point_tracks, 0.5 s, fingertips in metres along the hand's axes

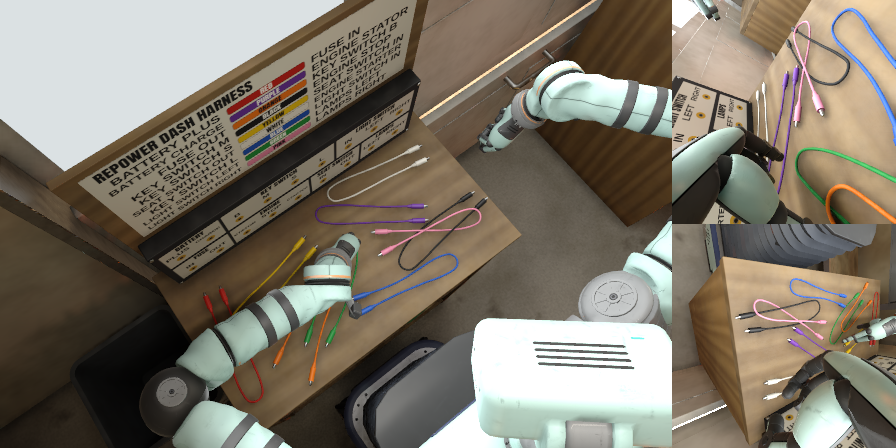R 296 -187 1014, -9 -37 92, -54 80 27, 11, tips 14 23 90, 15 56 91, 5 37 62. L 4 60 1060, -25 18 95, -54 79 -29, 52, tips 13 5 104, 13 -84 106, 5 -36 63. Base. Camera 1075, 0 -31 -95
0: (514.7, 139.3, 0.903)
1: (494.4, 118.5, 1.010)
2: (484.5, 132.0, 1.018)
3 thumb: (0.014, 0.023, 0.090)
4 index: (0.015, 0.056, 0.091)
5 middle: (0.005, 0.037, 0.062)
10: (354.4, 244.7, 0.945)
11: (327.2, 267.7, 1.049)
12: (346.8, 238.7, 1.070)
13 thumb: (0.013, 0.005, 0.104)
14 index: (0.013, -0.084, 0.106)
15 middle: (0.005, -0.036, 0.063)
base: (0.000, 0.000, 0.000)

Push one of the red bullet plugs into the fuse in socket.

0: (514.7, 139.2, 0.903)
1: (494.4, 118.5, 1.010)
2: (484.5, 131.9, 1.018)
5 middle: (0.005, 0.037, 0.063)
10: (354.7, 242.6, 0.934)
11: (327.4, 266.0, 1.038)
12: (346.9, 237.1, 1.059)
13 thumb: (0.013, 0.004, 0.104)
15 middle: (0.005, -0.037, 0.062)
